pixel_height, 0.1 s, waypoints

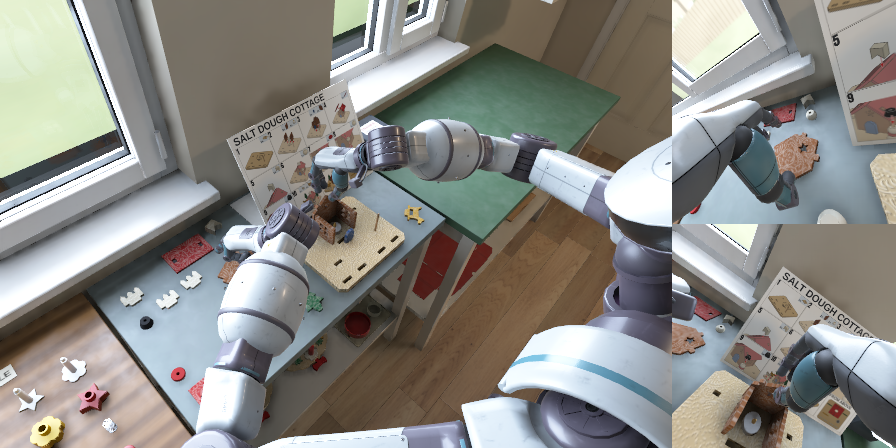R 25 782 796, -10 99 8, -76 -12 64, 21, tips 21 37 153, 30 78 155, 6 79 155. L -162 873 622, -6 100 5, 95 7 -29, 57, tips 23 -20 139, 31 -141 149, 9 -54 93. Base. Camera 926, 5 75 66, 100 -6 0

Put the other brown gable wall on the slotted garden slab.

R325190143499500500499t500501500i500500500m500499499 L247266033499496504499t500500500i500500500m500499499 B499500500
